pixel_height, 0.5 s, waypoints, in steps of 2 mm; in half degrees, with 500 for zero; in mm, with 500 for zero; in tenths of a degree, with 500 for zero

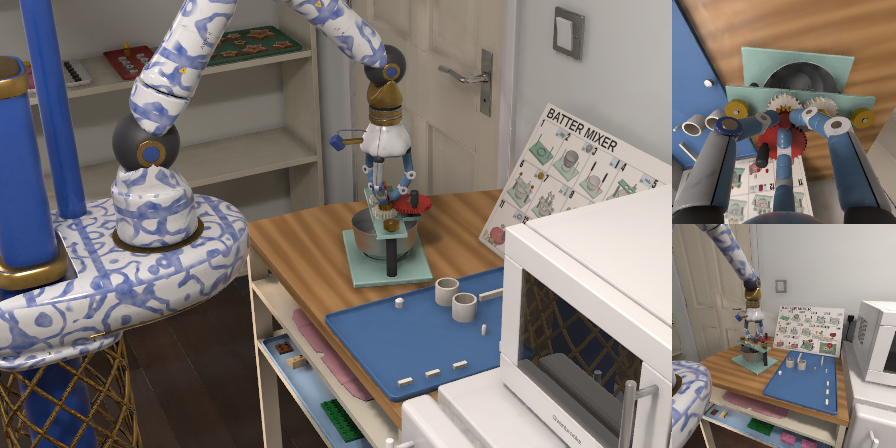R 61 803 1690, -1 100 1, 34 -1 94, 15, tips 0 -15 146, 14 8 146, -12 8 146. Base. Camera 1753, -2 45 89, 100 4 0

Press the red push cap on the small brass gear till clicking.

R385191478500500499507t500496500i501501500m496502500 B500500500
